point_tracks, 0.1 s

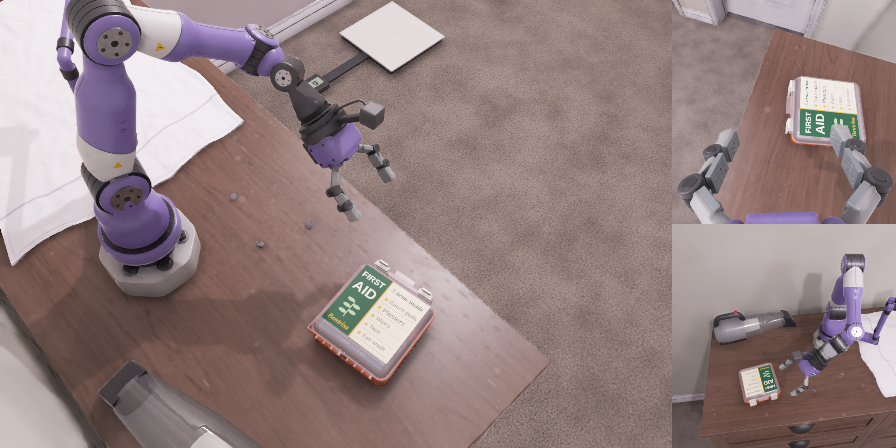R 54 -34 859, 56 78 29, -53 61 -59, 82. Camera 861, 0 -55 -84
0: (325.2, 128.5, 0.824)
1: (390.9, 178.2, 0.889)
2: (354.9, 220.7, 0.829)

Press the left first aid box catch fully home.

done
